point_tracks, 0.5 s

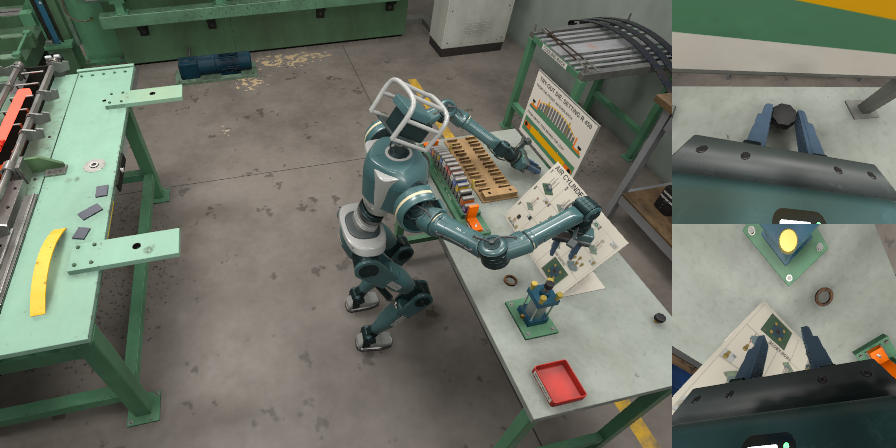R 748 98 1507, 0 69 73, -96 -21 20, 48. L 909 -252 2062, 87 37 33, -6 74 -67, 32. Base. Camera 2229, -1 -68 -73
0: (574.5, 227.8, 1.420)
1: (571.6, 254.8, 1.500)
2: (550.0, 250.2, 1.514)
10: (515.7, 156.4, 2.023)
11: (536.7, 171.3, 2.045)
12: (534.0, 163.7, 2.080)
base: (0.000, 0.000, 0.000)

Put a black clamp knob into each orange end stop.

0: (574.5, 227.8, 1.420)
1: (571.6, 254.7, 1.500)
2: (550.0, 250.2, 1.514)
10: (505.8, 152.4, 2.012)
11: (526.2, 165.0, 2.045)
12: (525.2, 162.0, 2.058)
